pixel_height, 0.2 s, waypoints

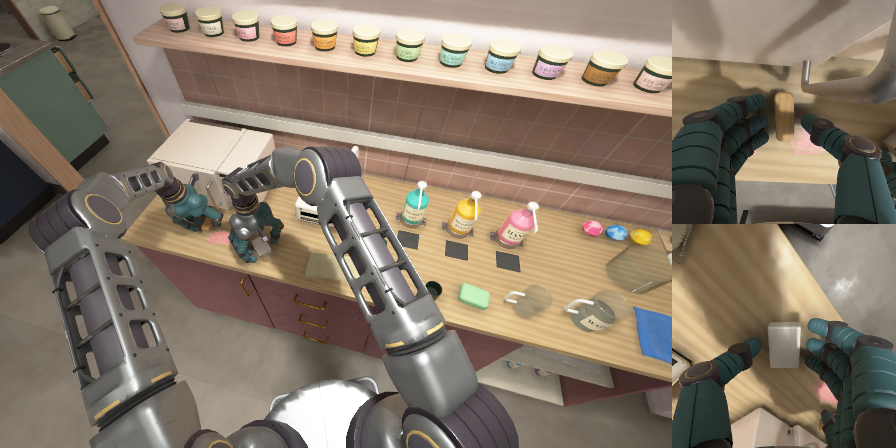R -297 1023 662, 1 100 -1, -83 0 -56, 78, tips 0 -55 232, 37 52 235, 0 52 234, -37 52 234. L -545 1018 776, 7 97 22, 98 -3 -19, 58, tips 0 45 232, 37 -42 235, 0 -41 235, -37 -41 234. Camera 1056, 0 80 60, 100 0 0

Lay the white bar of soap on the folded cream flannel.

R260244033501500500501t500500500i500501500m500500500r500500500 L206221036500500499501t500500500i500500500m500499500r500497501
